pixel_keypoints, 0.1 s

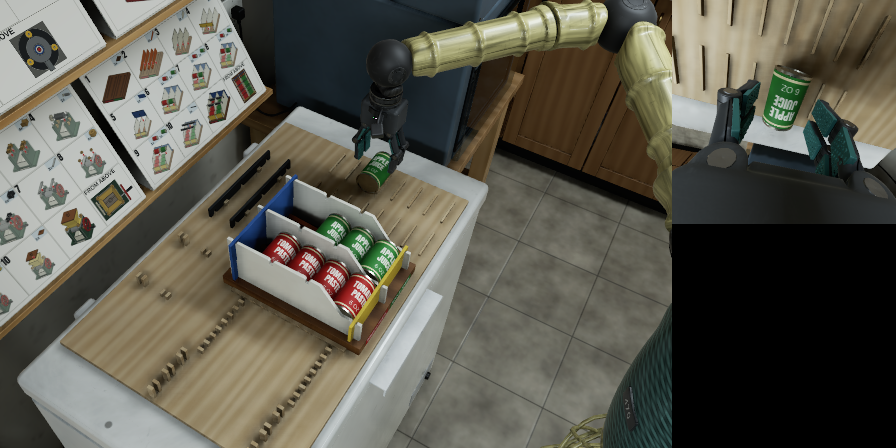R 92 -148 1386, -3 65 76, -86 -41 31, 67. Camera 1884, 4 -66 -75

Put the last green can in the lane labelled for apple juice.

R545344517558419516523397516
